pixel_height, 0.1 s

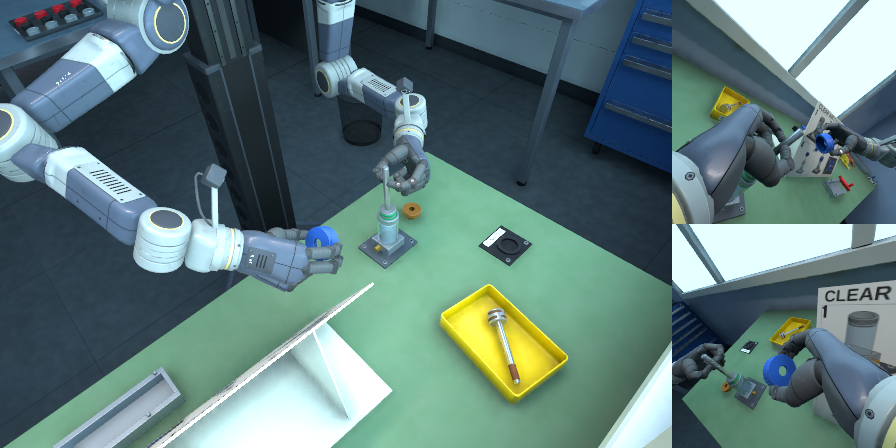R -66 551 471, 50 58 65, 79 0 -61, 46, tips 14 15 124, 24 76 125, 7 77 125, -10 43 56, -22 42 51. L 46 570 617, -72 11 -68, -68 8 73, 0, tips 19 -35 106, 19 -55 108, 6 -45 63, -10 -43 56, -22 -42 50. Base. Camera 751, -5 73 68, 100 7 0

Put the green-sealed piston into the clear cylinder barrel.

R318243200500500500485t503534491i498483496m499483495r500499500l501500500 L385185179496500503499t501485492i504516489m500500500r500500500l500500500 B500500500
